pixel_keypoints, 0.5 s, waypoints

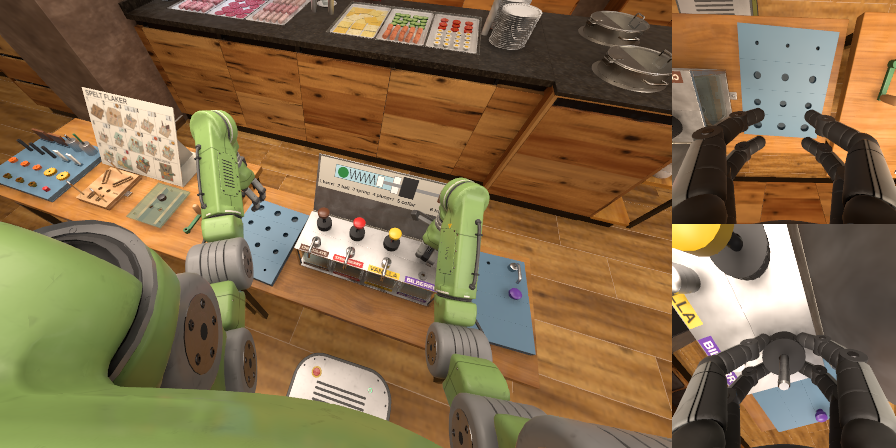R 275 83 760, 0 55 84, 60 -67 43, 28, tips 18 -22 146, 18 22 146, -18 22 146, -18 -22 146. L -268 -71 774, 0 54 84, -95 -27 18, 44, tips 18 30 146, 18 -30 147, -18 -30 147, -18 30 147. Base. Camera 840, 0 -55 -84

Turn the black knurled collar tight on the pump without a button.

R604508498586550496595530501t500496500i500503500m500504500r500496501 L398422499402460499421468500t500500500i500500500m500500500r500500500 B499500500
